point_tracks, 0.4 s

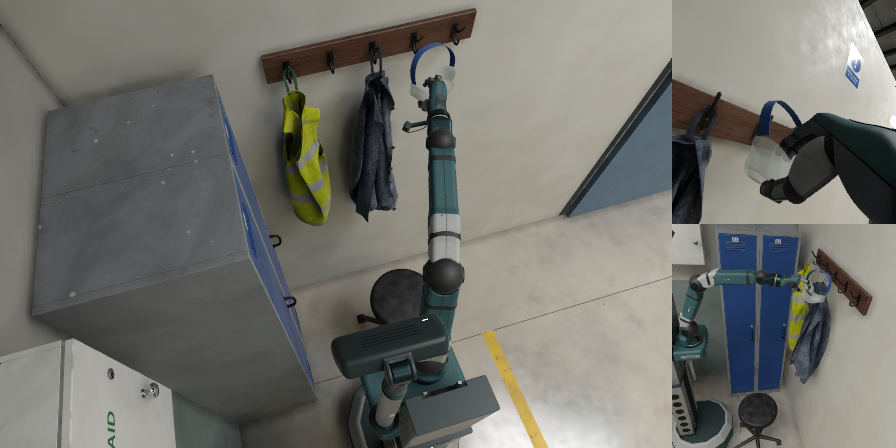R 270 -399 1348, -15 -37 92, 31 -90 -31, 38, tips 16 14 124, 21 66 126, 5 68 125. Camera 2638, -5 -51 -86
0: (439.0, 95.1, 1.238)
1: (420.8, 100.5, 1.357)
2: (428.1, 81.4, 1.339)
3: (0.016, 0.014, 0.124)
4: (0.021, 0.066, 0.126)
5: (0.005, 0.068, 0.125)

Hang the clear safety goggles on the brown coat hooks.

0: (429.3, 79.4, 1.290)
1: (414.2, 81.7, 1.405)
2: (418.6, 67.5, 1.389)
3: (0.018, 0.040, 0.119)
4: (0.020, 0.048, 0.120)
5: (0.004, 0.059, 0.122)
